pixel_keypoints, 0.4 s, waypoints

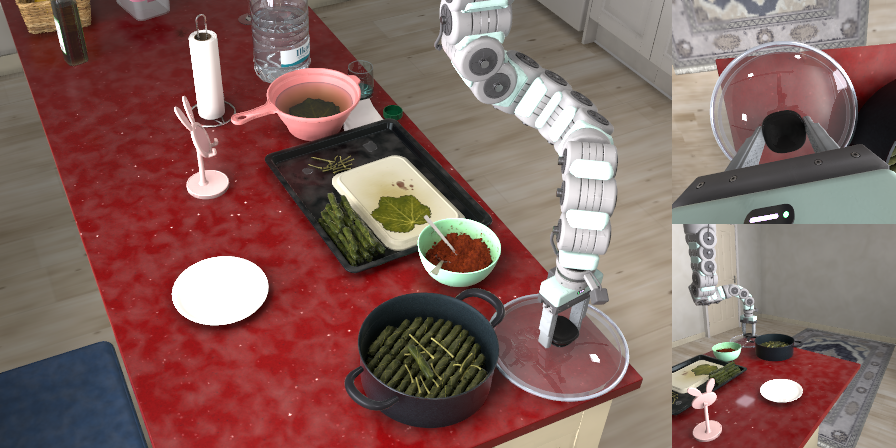R 426 205 1701, 1 75 66, -84 36 -40, 64. Base. Camera 1335, -1 -75 -66

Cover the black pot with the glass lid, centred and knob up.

R768563466769622467741645469 B500500500
